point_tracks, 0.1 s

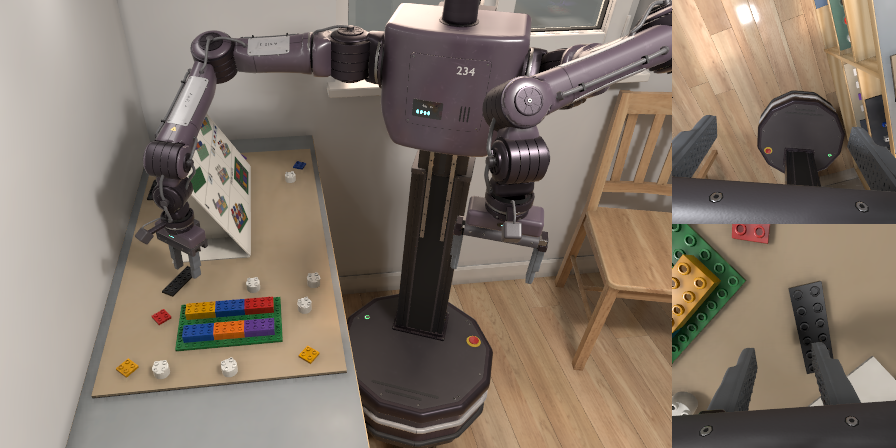R -342 100 1261, -2 80 60, -84 -34 43, 46. L 258 71 905, 0 78 62, -96 -18 23, 110. Base. Camera 1730, 0 -78 -62
0: (178.3, 224.9, 1.189)
1: (196.6, 272.0, 1.247)
2: (176.1, 261.3, 1.275)
10: (505.3, 208.0, 0.830)
11: (451.6, 258.4, 0.919)
12: (532.1, 274.2, 0.890)
base: (0.000, 0.000, 0.000)

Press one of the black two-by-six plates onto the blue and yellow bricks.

0: (168.6, 224.7, 1.198)
1: (189.1, 269.8, 1.261)
2: (166.7, 261.0, 1.284)
10: (505.3, 207.9, 0.830)
11: (451.5, 258.3, 0.919)
12: (532.0, 274.0, 0.890)
